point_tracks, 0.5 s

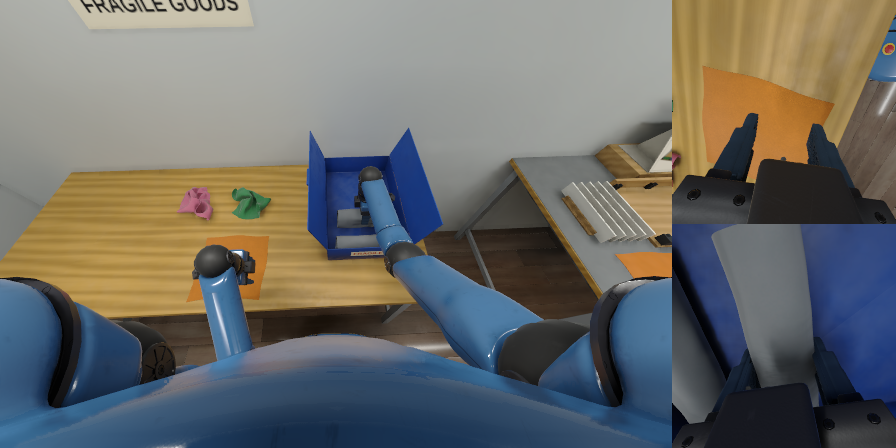R 117 -35 939, 1 54 84, -4 -84 54, 56. L -280 153 722, -2 31 95, 4 95 -31, 54. Base. Head 0 58. Camera 830, 0 -53 -85
0: (366.0, 196.3, 0.838)
1: (363.9, 222.2, 0.919)
2: (361.9, 207.4, 0.959)
10: (232.5, 265.7, 0.607)
11: (247.2, 282.3, 0.710)
12: (249.0, 258.9, 0.733)
base: (0.000, 0.000, 0.000)
head: (-0.001, 1.011)

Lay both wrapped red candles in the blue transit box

0: (366.1, 200.8, 0.839)
1: (364.2, 227.2, 0.913)
2: (362.4, 215.2, 0.953)
10: (232.4, 265.9, 0.607)
11: (247.2, 282.4, 0.710)
12: (248.9, 259.0, 0.733)
